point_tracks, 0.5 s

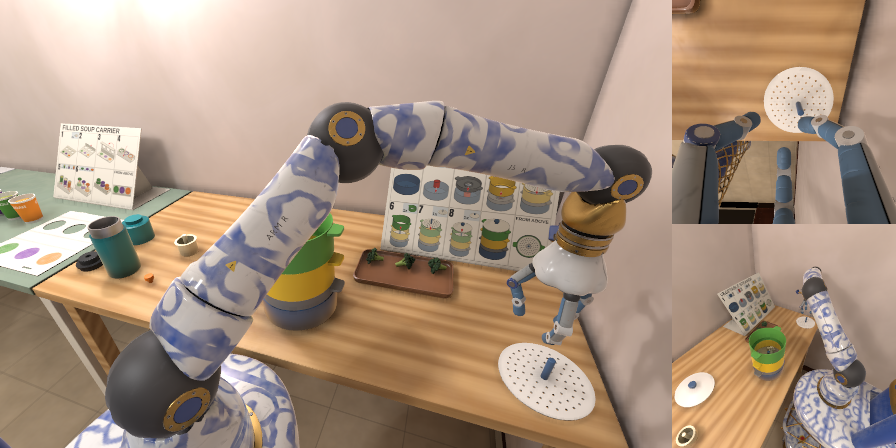R 339 158 523, 2 86 50, 66 37 -65, 47, tips 0 -39 147, 23 13 147, -24 14 147. Base. Camera 540, -3 -86 -51
0: (571.0, 260.9, 0.463)
1: (523.4, 309.4, 0.545)
2: (568.2, 332.9, 0.502)
3: (0.000, -0.039, 0.147)
4: (0.023, 0.013, 0.147)
5: (-0.024, 0.014, 0.147)
base: (0.000, 0.000, 0.000)

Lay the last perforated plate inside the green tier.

0: (577.6, 284.8, 0.476)
1: (535.4, 331.1, 0.554)
2: (569.5, 349.8, 0.520)
3: (0.000, -0.025, 0.147)
4: (0.020, 0.011, 0.146)
5: (-0.020, 0.012, 0.146)
